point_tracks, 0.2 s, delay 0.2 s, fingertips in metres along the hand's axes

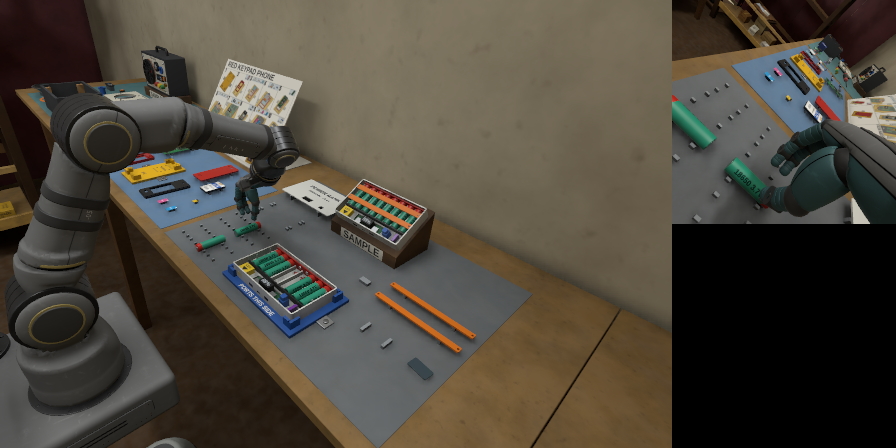R -199 -26 905, -6 86 51, -68 -41 61, 22, tips 13 22 105, 20 56 105, 6 57 106. Base. Camera 508, 6 -85 -52
0: (245.3, 162.9, 0.844)
1: (253.4, 215.4, 0.893)
2: (243.5, 208.3, 0.918)
3 thumb: (0.013, 0.022, 0.105)
4 index: (0.020, 0.056, 0.105)
5 middle: (0.006, 0.057, 0.106)
base: (0.000, 0.000, 0.000)

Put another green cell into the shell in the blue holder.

0: (243.1, 173.5, 0.852)
1: (252.0, 225.3, 0.899)
2: (241.0, 217.1, 0.928)
3 thumb: (0.013, 0.019, 0.105)
4 index: (0.020, 0.059, 0.105)
5 middle: (0.006, 0.059, 0.105)
